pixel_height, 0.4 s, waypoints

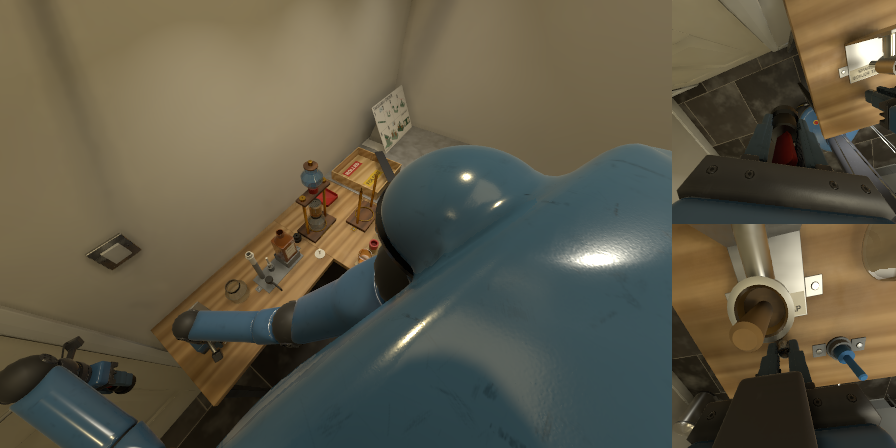R -402 879 155, 0 100 0, 58 0 82, 17. L -583 736 26, 0 100 0, 92 0 39, 33. Base. Camera 914, 0 79 61, 100 0 0

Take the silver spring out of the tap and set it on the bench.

R222340026500500500484 L117382179500500500487 B500500500
